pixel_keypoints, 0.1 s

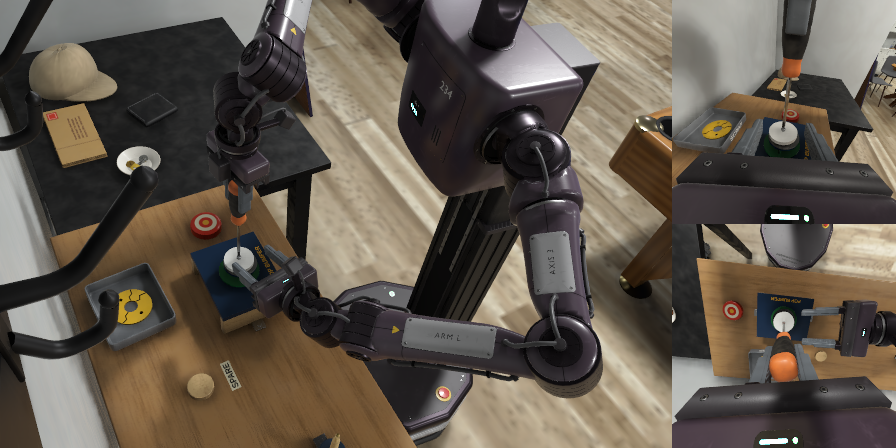R -169 -43 1021, -12 65 75, 65 63 -43, 29. L -150 68 1087, -64 -44 63, 77 -43 48, 60. Base. Camera 1047, 12 -64 -76

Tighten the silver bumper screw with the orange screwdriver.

R402383500397457490407463508 L458604501 B500500500
